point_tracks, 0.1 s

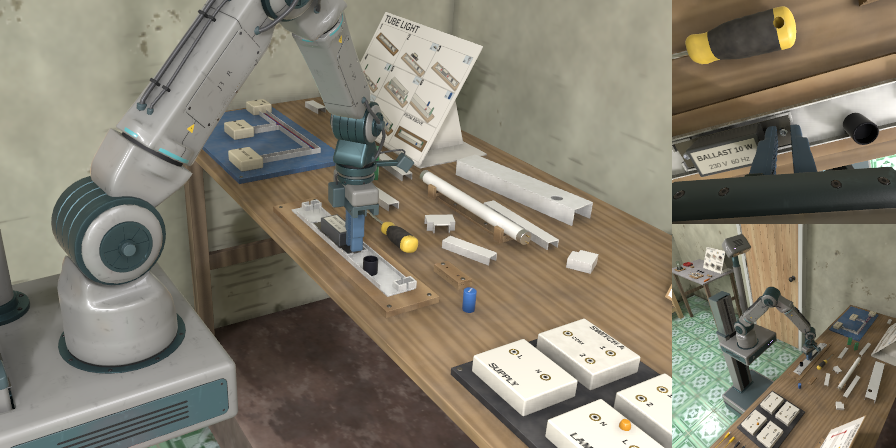R 33 30 1395, -1 90 44, 30 42 -86, 14. Base. Camera 1528, 1 -90 -44
0: (354.7, 177.7, 1.342)
1: (350.4, 236.0, 1.410)
2: (356.5, 244.4, 1.380)
base: (0.000, 0.000, 0.000)

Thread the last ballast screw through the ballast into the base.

0: (354.5, 178.8, 1.343)
1: (346.7, 237.9, 1.407)
2: (360.1, 244.4, 1.385)
